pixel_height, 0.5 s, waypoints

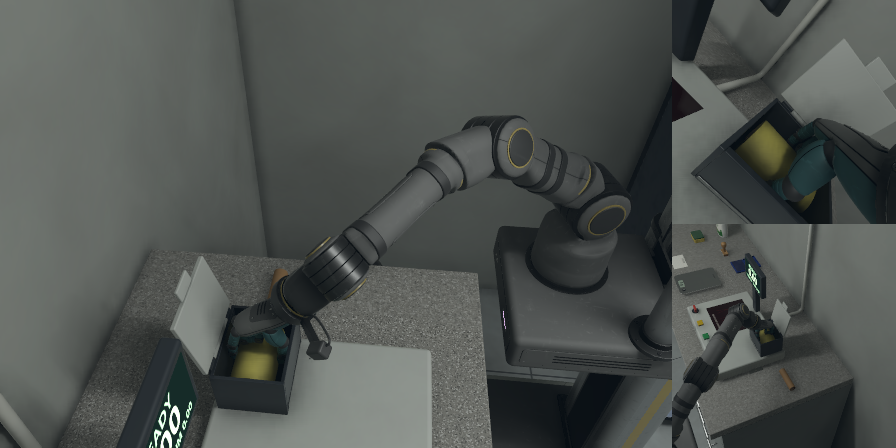R -119 705 482, -3 100 2, -99 -3 12, 36, tips 13 8 105, 13 75 107, 5 38 53. Camera 802, -1 68 73, 100 1 0

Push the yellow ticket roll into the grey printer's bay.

R256344120500500500503t499499500i499507499m500499509
